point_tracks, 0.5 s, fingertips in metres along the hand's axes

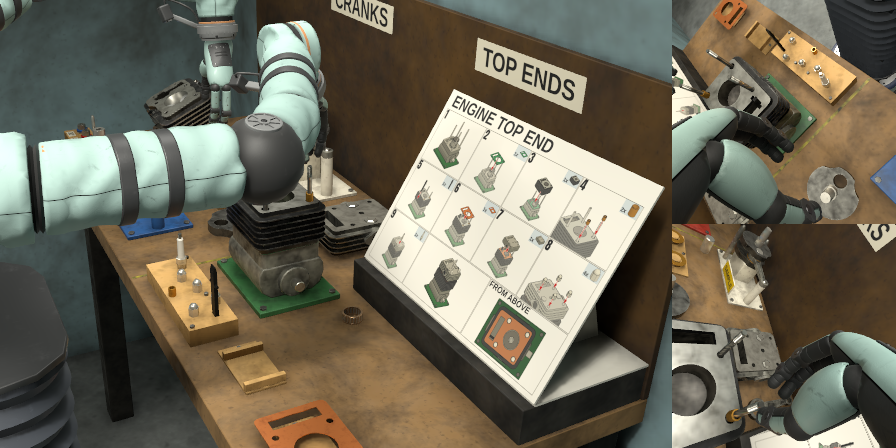R -40 -108 1259, -1 90 43, 38 -40 83, 17, tips 13 24 105, 20 54 105, 6 54 105. L -212 -199 1412, -24 63 74, -39 -76 53, 48, tips 13 -9 105, 20 -70 105, 5 -70 105. Base. Camera 1477, 2 -90 -44
0: (308.8, 73.6, 1.207)
1: (303.7, 155.4, 1.243)
2: (313.8, 147.4, 1.274)
3 thumb: (0.013, 0.024, 0.105)
4 index: (0.020, 0.054, 0.105)
5 middle: (0.006, 0.054, 0.105)
10: (219.6, 49.6, 1.324)
11: (204.0, 91.9, 1.430)
12: (216.3, 119.3, 1.394)
13 thumb: (0.013, -0.009, 0.105)
14 index: (0.020, -0.070, 0.105)
15 middle: (0.005, -0.070, 0.105)
base: (0.000, 0.000, 0.000)

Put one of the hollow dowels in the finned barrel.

0: (309.5, 79.4, 1.209)
1: (306.1, 161.0, 1.245)
2: (311.9, 152.4, 1.277)
10: (219.4, 49.5, 1.323)
11: (203.9, 91.8, 1.429)
12: (216.2, 119.2, 1.394)
13 thumb: (0.012, -0.009, 0.105)
14 index: (0.020, -0.069, 0.105)
15 middle: (0.006, -0.070, 0.105)
